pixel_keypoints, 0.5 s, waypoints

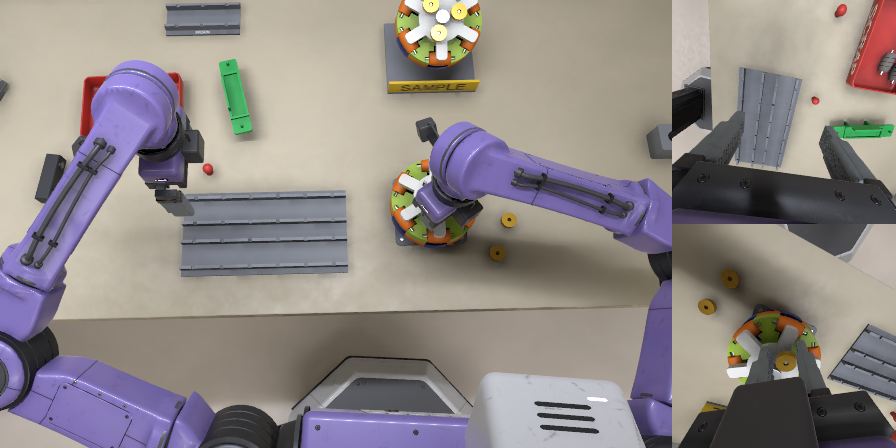R 160 -16 909, 0 29 96, -82 55 -17, 32. L -216 -69 840, 0 29 96, -3 -96 29, 94. Base. Camera 963, 0 -29 -96

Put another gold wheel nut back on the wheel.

R615444500613481496587489503 L324373500 B500500500
